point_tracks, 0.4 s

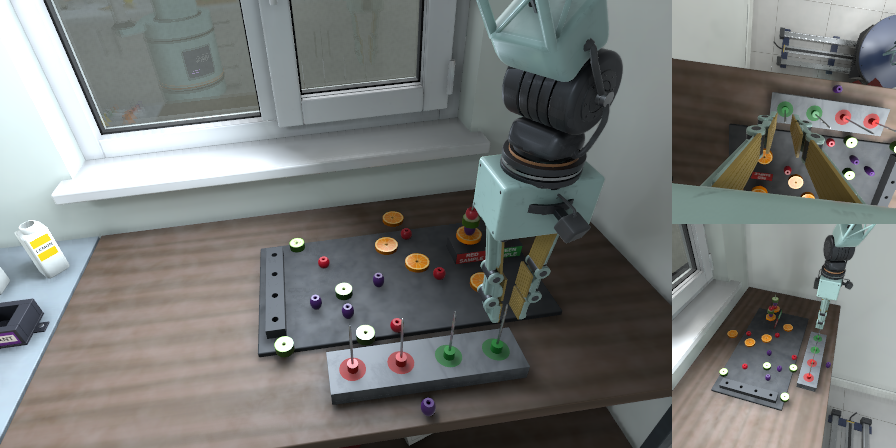R 259 119 670, 7 79 62, -99 13 -4, 28. Base. Camera 659, -7 -79 -61
0: (520.1, 241.7, 0.596)
1: (521.0, 299.5, 0.671)
2: (490.1, 303.8, 0.669)
base: (0.000, 0.000, 0.000)

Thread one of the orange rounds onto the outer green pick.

0: (509.3, 219.5, 0.667)
1: (520.5, 273.3, 0.742)
2: (472.8, 279.4, 0.738)
